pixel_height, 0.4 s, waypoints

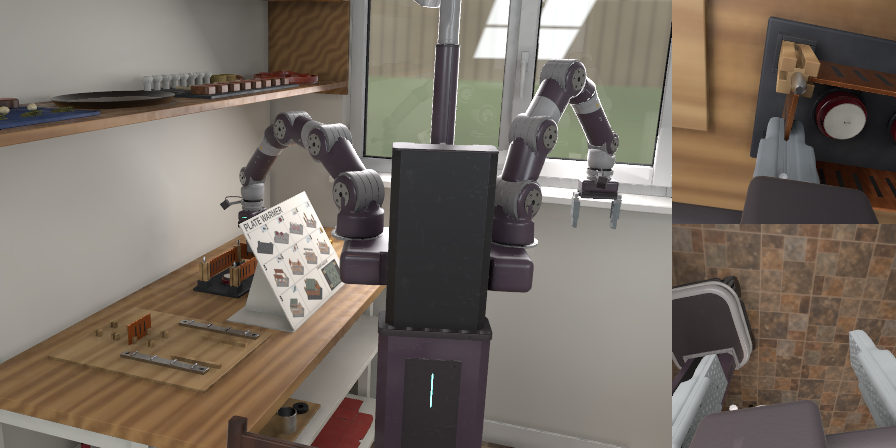R 721 482 1868, 0 100 0, 100 0 -9, 94. L -244 635 2070, -1 100 0, -38 0 -93, 2. Base. Camera 717, 1 26 97, 100 -2 0

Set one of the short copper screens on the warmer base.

R593222235500500500500 L252250073500500500498 B500500500
